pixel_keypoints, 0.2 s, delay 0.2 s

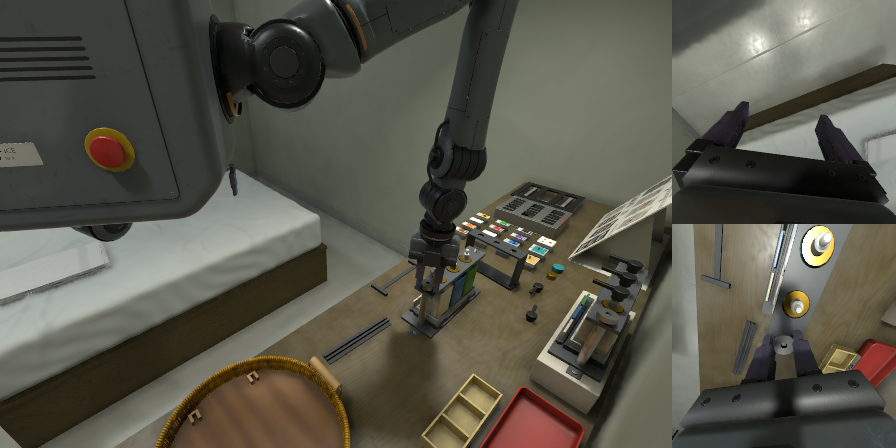R 205 132 715, 1 86 51, 94 17 -31, 27. L -371 -101 1004, 1 86 51, -99 8 -11, 94. Base. Camera 1423, -1 -86 -51

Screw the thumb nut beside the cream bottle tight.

R598519500588582501593591499 L374395500
